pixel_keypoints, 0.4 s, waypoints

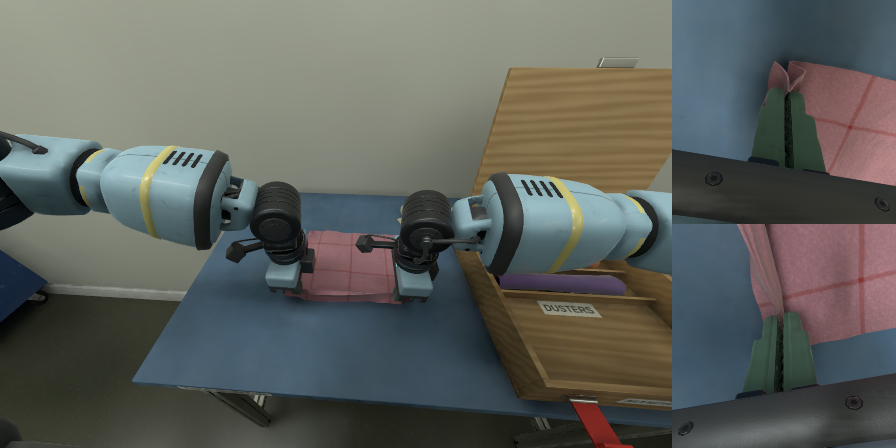R 132 146 468, 1 72 70, 7 -70 71, 2. L -83 133 473, 1 72 70, 9 -70 71, 2. Base. Head 5 42. Camera 449, 0 -74 -67

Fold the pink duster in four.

R575568491562626491562615482 L450556496460600494457619482 E500500
